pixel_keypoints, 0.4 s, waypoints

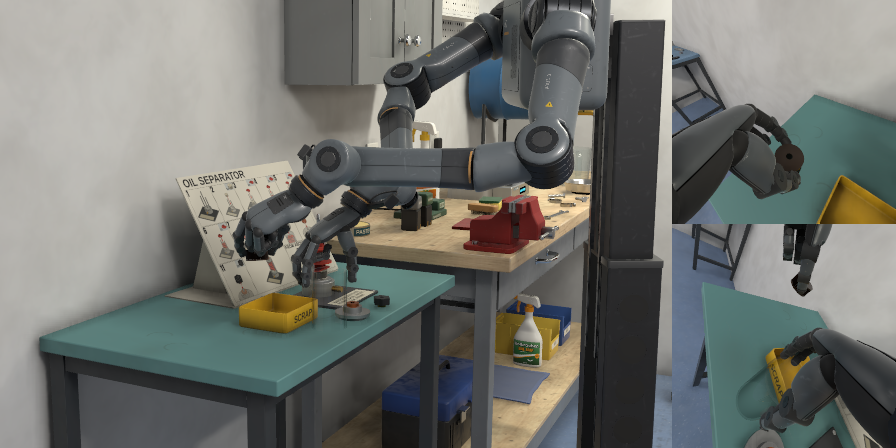R -14 101 1735, 0 99 17, -95 5 -30, 81, tips 17 0 124, 28 96 125, 6 98 124, -13 40 66. L -139 48 1613, -21 77 60, 86 -15 48, 21, tips 17 -21 123, 26 -72 125, 6 -45 63, -14 -43 56. Base. Camera 502, 0 -98 -17

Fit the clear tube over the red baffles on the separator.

R492485500514575499469580501t500506499i500494500m500491500r500500501 L433460500428537497415540502t502487498i499513497m500500500r500500500 B500500500
